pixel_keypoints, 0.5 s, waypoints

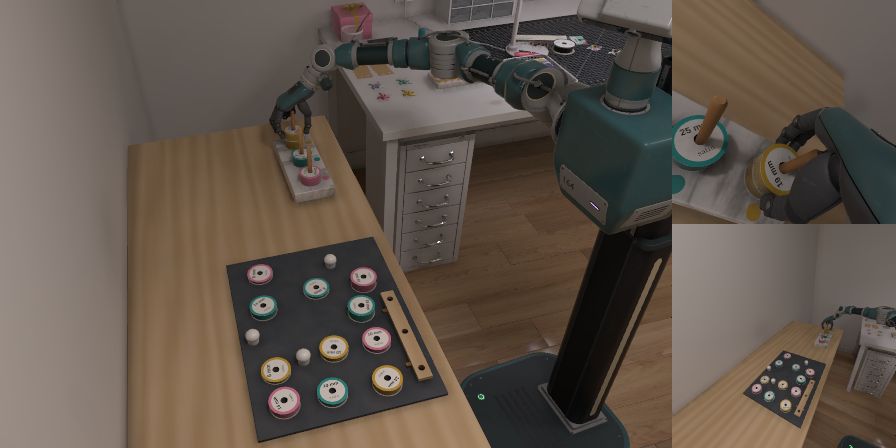R -119 -257 1662, 3 79 62, -98 13 -12, 53, tips 15 11 124, 24 79 126, 6 79 125, -10 43 56, -22 41 51. Base. Camera 948, -3 -76 -64

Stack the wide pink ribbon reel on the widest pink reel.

R453269458472329460442334459t500496500i500507500m500506500r500498507l501498506 B500500500
